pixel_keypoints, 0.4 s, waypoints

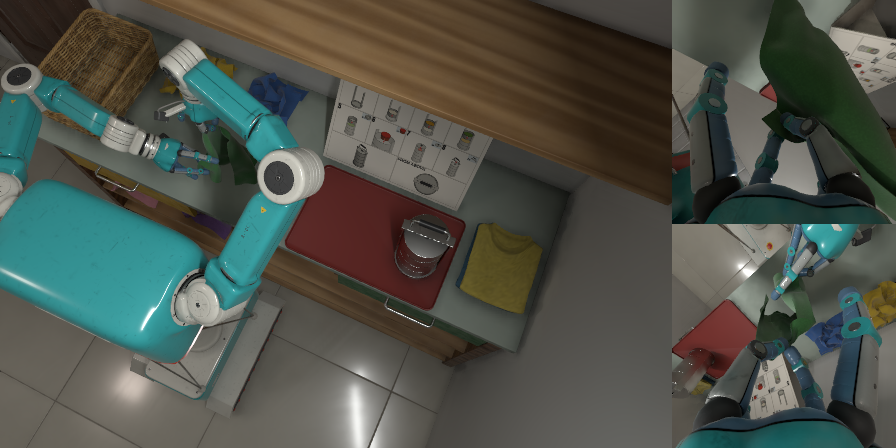R -276 -220 1126, 1 34 94, 27 -91 32, 0, tips 0 -3 123, 75 0 122, 0 10 122, -76 0 122. L -337 -141 1288, 81 34 48, 19 -92 33, 0, tips 0 3 124, 76 0 122, 0 -4 127, -76 0 122. Base. Camera 1330, 0 -34 -94

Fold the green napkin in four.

R360320499373373498376357500t500526478i502500500m500465470r500500500 L311374474355404486353414486t500471476i500500500m500545459r500500500 B500500500
